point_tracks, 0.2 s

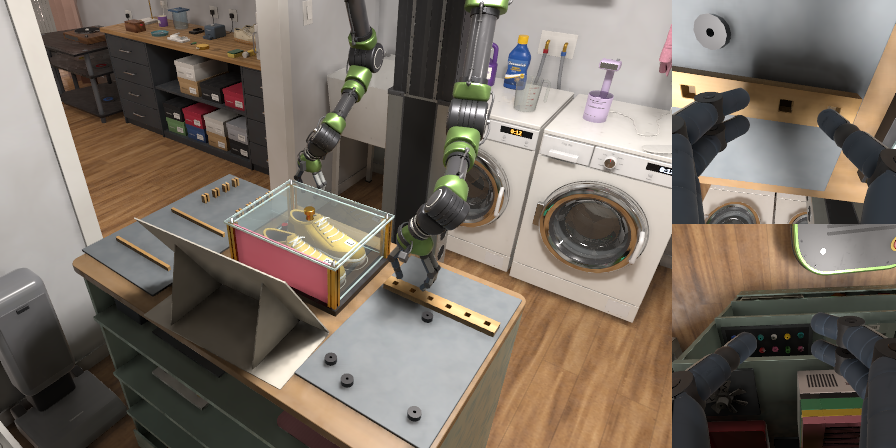R -92 -117 1844, 0 84 55, 84 30 -46, 42, tips 0 -30 145, 12 29 147, -12 29 147. L 189 135 1274, 3 84 54, -84 -27 47, 52, tips 0 35 145, 12 -34 146, -12 -34 146. Base. Camera 1748, 0 -83 -55
0: (308.3, 160.2, 1.778)
1: (302.3, 188.1, 1.858)
2: (316.3, 192.7, 1.830)
3: (0.000, -0.030, 0.145)
4: (0.012, 0.029, 0.147)
5: (-0.012, 0.029, 0.147)
10: (413.9, 237.3, 1.209)
11: (398.4, 272.6, 1.291)
12: (424.8, 282.1, 1.257)
13: (0.000, 0.035, 0.145)
14: (0.012, -0.034, 0.146)
15: (-0.012, -0.034, 0.146)
base: (0.000, 0.000, 0.000)

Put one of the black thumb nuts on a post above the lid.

0: (308.1, 160.2, 1.779)
1: (302.1, 188.0, 1.859)
2: (316.2, 192.7, 1.831)
3: (0.000, -0.029, 0.146)
10: (413.4, 236.8, 1.210)
11: (398.0, 272.2, 1.292)
12: (424.4, 281.6, 1.257)
13: (0.000, 0.036, 0.145)
14: (0.012, -0.034, 0.147)
15: (-0.012, -0.034, 0.147)
base: (0.002, 0.005, -0.002)
